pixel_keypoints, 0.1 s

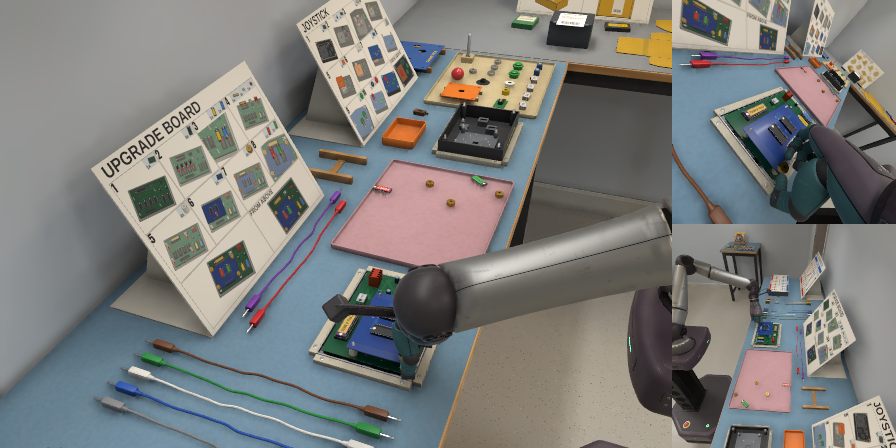R 98 186 889, 3 82 57, 8 -57 82, 12, tips 17 28 106, 17 66 108, 6 44 74, -10 40 66, -21 39 60. Base. Camera 693, -3 -82 -57

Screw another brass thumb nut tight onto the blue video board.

R573594496570704498569682494t500500500i500500500m500500500r500500500l500500500 B500500500
